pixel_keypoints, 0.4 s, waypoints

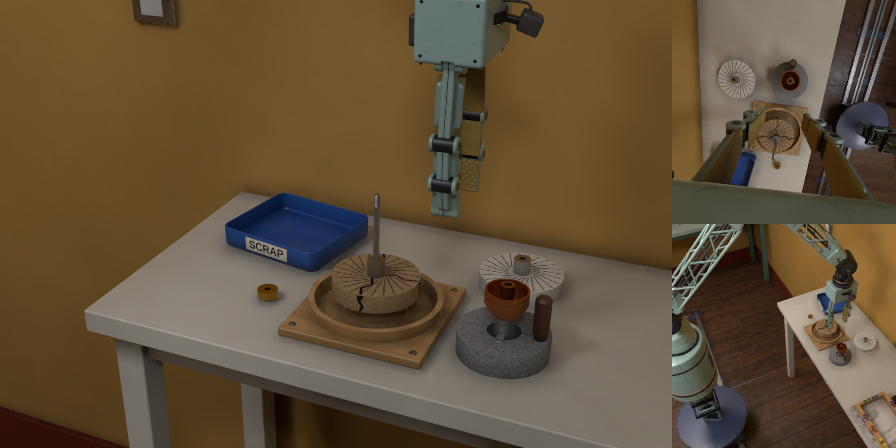R 147 -48 1103, 2 90 44, -41 41 -82, 72. Camera 661, -1 -90 -44

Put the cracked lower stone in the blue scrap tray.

R557283537568402534542441536
